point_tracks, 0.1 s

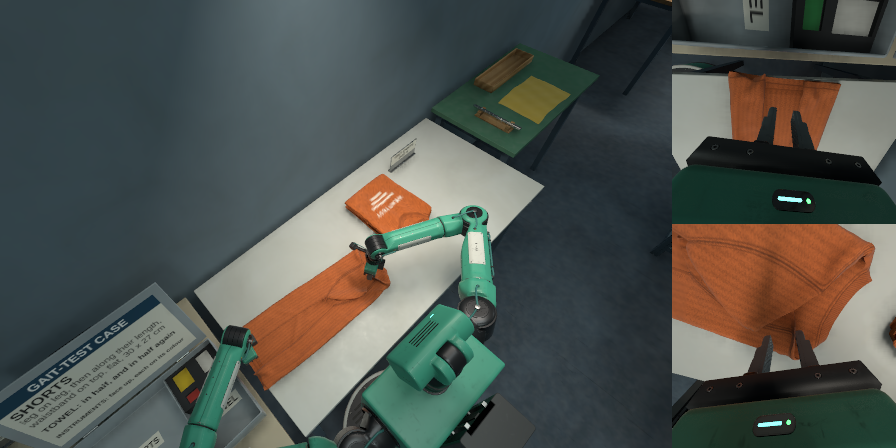R 144 203 1491, -2 58 82, 31 -77 55, 34. L -311 454 1277, -3 51 86, -59 -71 39, 22. Base. Camera 2240, -4 -56 -82
0: (372.8, 257.6, 1.393)
1: (368.1, 277.7, 1.476)
2: (371.5, 266.6, 1.506)
10: (240.9, 343.8, 1.173)
11: (244.5, 346.1, 1.285)
12: (250.4, 356.1, 1.268)
base: (0.000, 0.000, 0.000)

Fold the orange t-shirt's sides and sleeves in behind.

0: (370.7, 253.7, 1.405)
1: (365.7, 273.4, 1.489)
2: (370.6, 263.0, 1.517)
10: (240.8, 343.8, 1.173)
11: (244.4, 346.1, 1.285)
12: (250.3, 356.2, 1.268)
